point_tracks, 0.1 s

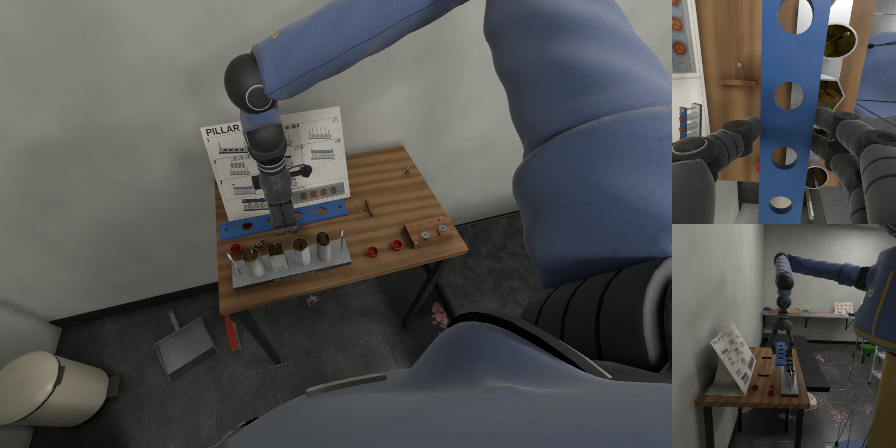R -138 -22 772, -1 58 82, 25 79 -56, 46, tips 0 -32 182, 15 37 183, -15 36 183. Head -22 53. Camera 783, 0 -59 -81
0: (275.5, 183.6, 0.674)
1: (280.9, 205.3, 0.791)
2: (284.8, 224.8, 0.754)
3: (0.000, -0.032, 0.182)
4: (0.015, 0.037, 0.183)
5: (-0.015, 0.036, 0.183)
head: (-0.390, 0.932)

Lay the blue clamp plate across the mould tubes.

0: (273.1, 188.5, 0.679)
1: (279.1, 211.7, 0.791)
2: (282.0, 226.9, 0.762)
3: (0.000, -0.014, 0.178)
4: (0.015, 0.022, 0.180)
5: (-0.015, 0.021, 0.180)
